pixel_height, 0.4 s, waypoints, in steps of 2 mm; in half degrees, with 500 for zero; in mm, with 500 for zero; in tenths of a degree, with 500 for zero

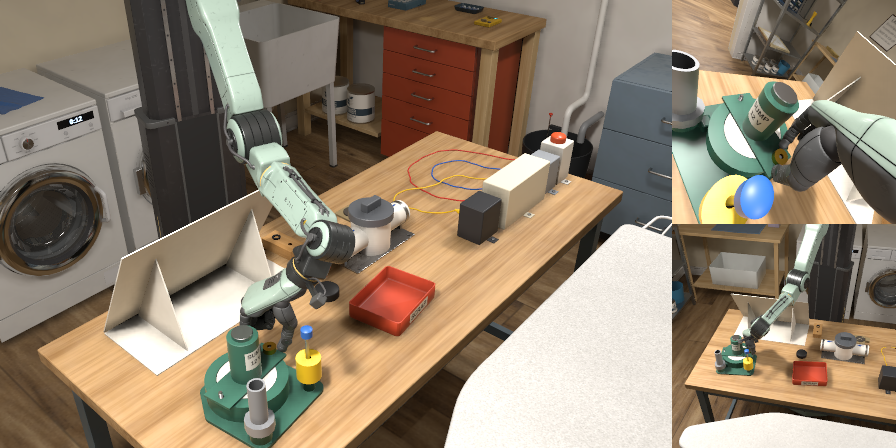R -141 897 1004, 1 100 0, -99 1 10, 16, tips 17 32 148, 23 80 150, 8 53 79, -14 51 70. Base. Camera 1819, -1 53 85, 100 1 0

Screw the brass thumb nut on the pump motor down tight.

R268343461500500500484t486513500i514487499m500500504r500499503 B500500500
